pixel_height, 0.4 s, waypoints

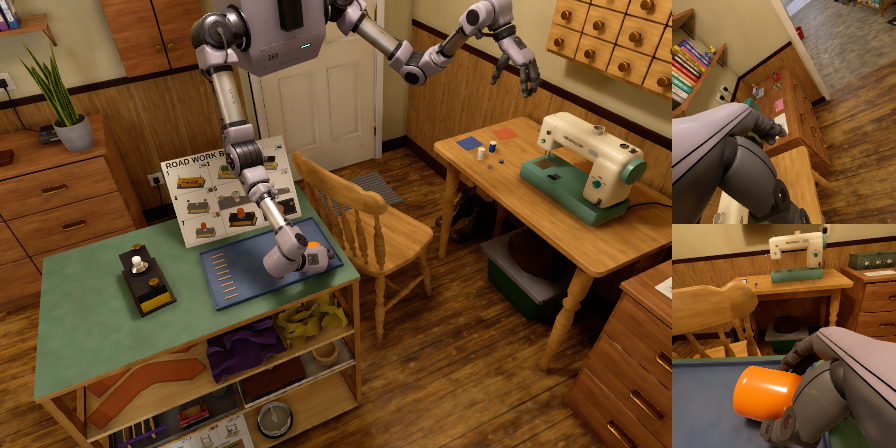R -121 1011 1029, -12 77 63, 98 0 18, 52, tips 15 13 124, 24 81 125, 5 80 125, -11 40 64, -27 38 58. L 488 580 1276, 0 100 0, -64 0 77, 96, tips 15 12 123, 26 -105 124, 5 -106 125, -16 -106 122, -40 -102 103. Base. Camera 1050, -3 65 76, 100 5 0

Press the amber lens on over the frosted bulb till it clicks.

R313255043500500500485t501522497i499487498m500488497r500500495l500500497 B500500500
